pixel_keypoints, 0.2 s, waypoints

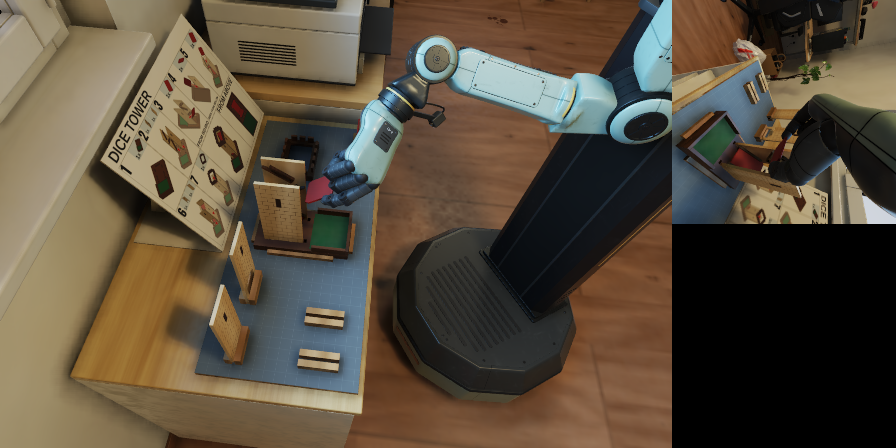R -8 -71 786, -69 34 64, -12 82 -56, 28, tips 20 24 148, 20 88 150, 8 53 76, -14 51 67. Base. Camera 1527, 3 -55 -83

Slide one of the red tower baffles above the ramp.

R538399505490431500488453510t501515497i502485497m500500500r500500500 B500500501
